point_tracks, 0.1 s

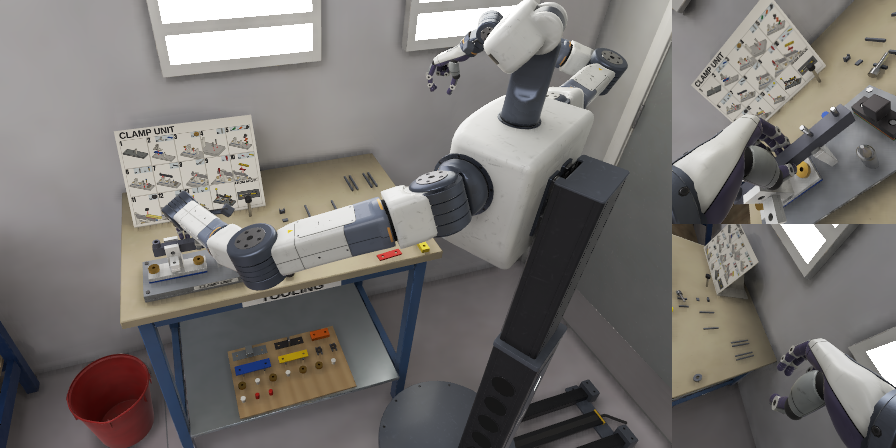R 320 -412 1506, -1 77 64, -85 -35 40, 36, tips 15 21 124, 24 72 125, 6 72 125, -10 40 66, -22 39 59. L -374 45 1348, -7 75 66, 22 66 -72, 14, tips 16 -31 125, 24 -60 126, 5 -60 125, -12 -59 121, -27 -56 109. Base. Camera 1015, 2 -77 -63
0: (446.7, 47.8, 1.429)
1: (449.1, 89.4, 1.495)
2: (432.1, 85.0, 1.517)
3: (0.015, 0.021, 0.124)
4: (0.024, 0.072, 0.125)
5: (0.006, 0.072, 0.125)
6: (-0.010, 0.040, 0.066)
7: (-0.022, 0.039, 0.059)
10: (192.1, 205.6, 1.269)
11: (197.5, 243.9, 1.336)
12: (197.3, 235.3, 1.361)
13: (0.016, -0.031, 0.125)
14: (0.024, -0.060, 0.126)
15: (0.005, -0.060, 0.125)
16: (-0.012, -0.059, 0.121)
17: (-0.027, -0.056, 0.109)
base: (0.000, 0.000, 0.000)

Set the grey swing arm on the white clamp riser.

0: (447.2, 47.8, 1.429)
1: (449.6, 89.4, 1.494)
2: (432.5, 85.0, 1.517)
5: (0.007, 0.072, 0.125)
7: (-0.021, 0.039, 0.059)
10: (192.4, 205.3, 1.268)
11: (197.8, 242.0, 1.340)
12: (197.7, 236.6, 1.355)
13: (0.016, -0.031, 0.124)
14: (0.023, -0.060, 0.125)
17: (-0.027, -0.057, 0.109)
